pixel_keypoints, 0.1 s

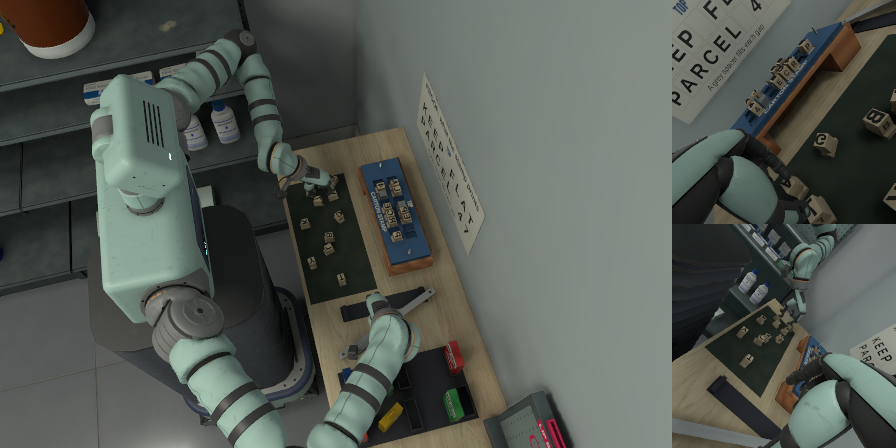R 84 201 1177, 4 45 89, -16 -88 45, 60, tips 13 -11 103, 13 88 104, 5 36 63. L -40 -81 1462, 5 45 89, -99 12 -1, 15, tips 13 -20 104, 13 -59 105, 5 -36 62. Base. Camera 1321, -4 -45 -89

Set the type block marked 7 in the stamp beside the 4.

R539611500541667499534610501t500500500i501501500m500500500 L476416505473455504488451504t500500500i500501500m500500500 B500500500
